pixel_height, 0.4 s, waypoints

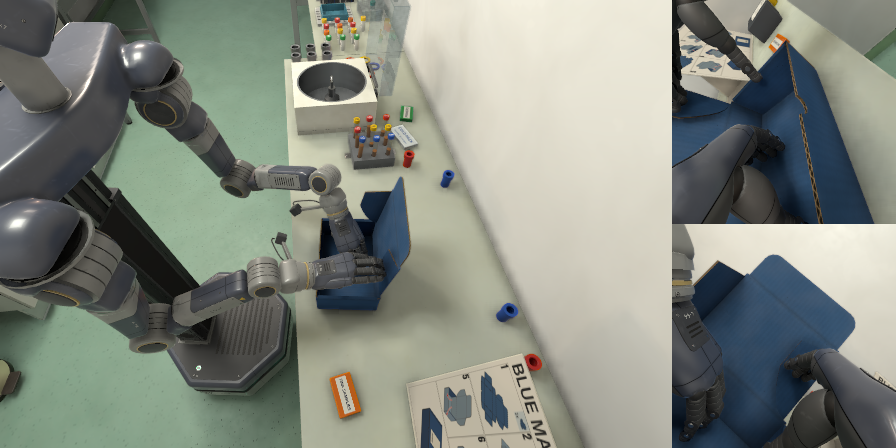R 52 718 346, 57 82 9, 80 -57 19, 96, tips 15 -12 123, 23 108 123, 4 105 126, -12 107 122, -28 104 102. L 32 822 463, 22 97 5, -28 1 96, 89, tips 15 5 124, 21 -99 125, 4 -98 125, -13 -99 121, -28 -98 106. Base. Camera 838, 0 82 57, 100 0 0

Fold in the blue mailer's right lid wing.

R346284126500475512499t500500500i499501500m500502500l500500500 L347255000502499502486t503495501i502503501m500500500r500500500l500499499 B500501500
